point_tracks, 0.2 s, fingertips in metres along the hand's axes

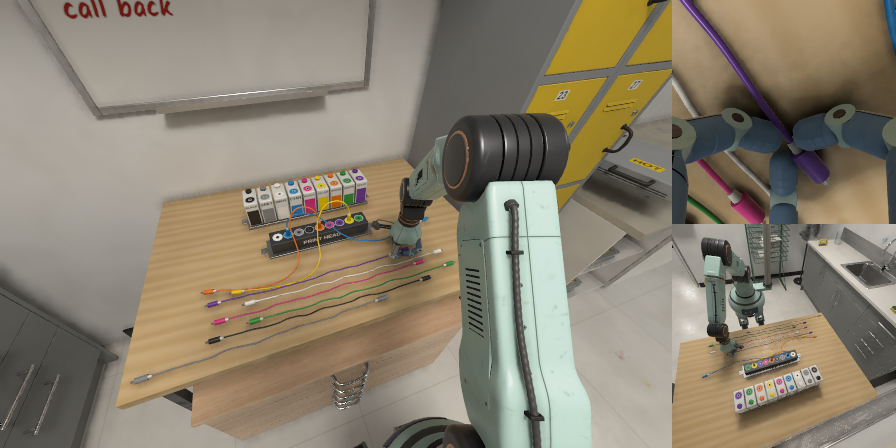R 207 99 826, 0 72 69, 66 -52 54, 11, tips 0 -10 133, 13 8 132, -13 7 132. Base. Camera 647, 0 -72 -70
0: (405.5, 227.1, 0.743)
1: (395.9, 255.9, 0.818)
2: (400.8, 250.5, 0.834)
3 thumb: (0.000, -0.010, 0.133)
4 index: (0.013, 0.008, 0.132)
5 middle: (-0.013, 0.007, 0.132)
base: (0.000, 0.000, 0.000)

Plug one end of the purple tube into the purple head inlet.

0: (405.4, 227.3, 0.744)
1: (396.0, 255.9, 0.819)
2: (400.6, 250.8, 0.835)
3 thumb: (0.000, -0.005, 0.133)
4 index: (0.013, 0.008, 0.133)
5 middle: (-0.014, 0.008, 0.133)
